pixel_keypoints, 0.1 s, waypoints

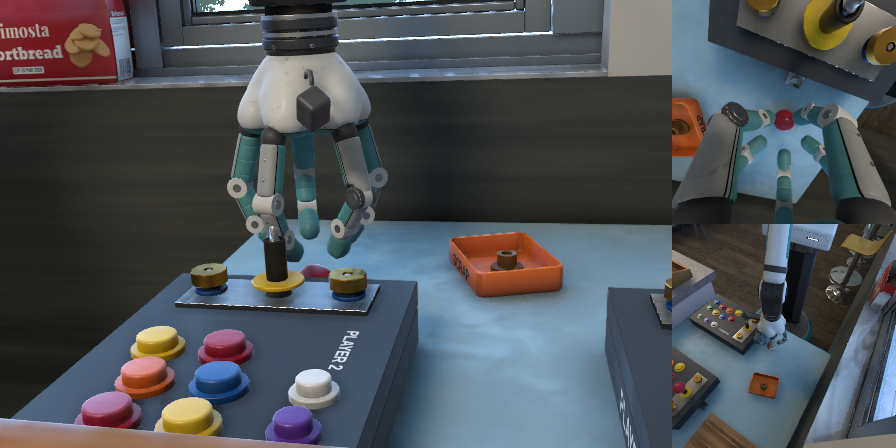R -20 8 649, 5 96 28, -67 -18 72, 45, tips 0 -31 146, 29 -10 146, 18 25 146, -18 25 146, -29 -9 146. Base. Camera 1050, -5 -96 -28

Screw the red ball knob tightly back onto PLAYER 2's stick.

R470372518506594515453566519t500500500i501500500m501500500r500500500l500500500 B500500500
